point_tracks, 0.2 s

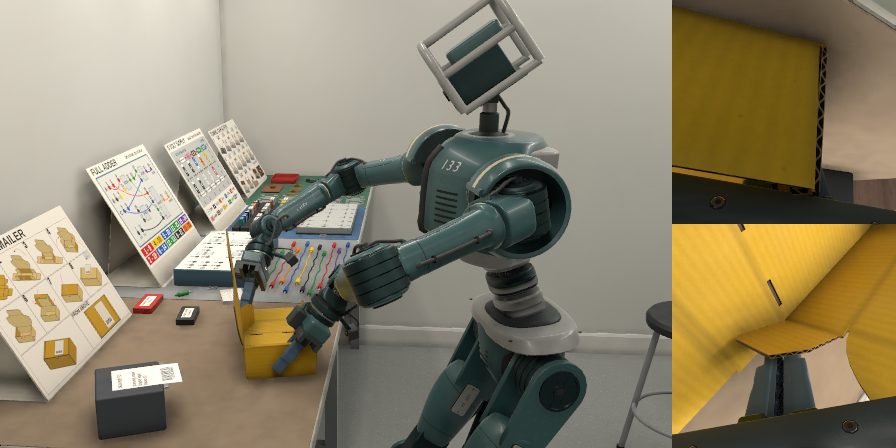R -206 192 1677, -19 86 -47, -6 -48 -87, 3. L -110 271 1447, -64 77 8, 17 24 -96, 9. Base. Camera 656, 0 -97 -25
0: (255.9, 261.1, 1.733)
1: (244.0, 310.7, 1.687)
2: (242.4, 306.8, 1.667)
10: (317.4, 316.2, 1.437)
11: (278.6, 366.3, 1.433)
12: (277.2, 360.0, 1.461)
base: (0.000, 0.000, 0.000)

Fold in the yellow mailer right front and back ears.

0: (262.6, 261.6, 1.715)
1: (254.1, 313.2, 1.677)
2: (252.2, 309.5, 1.653)
10: (317.0, 319.5, 1.440)
11: (278.1, 368.6, 1.439)
12: (276.9, 364.3, 1.458)
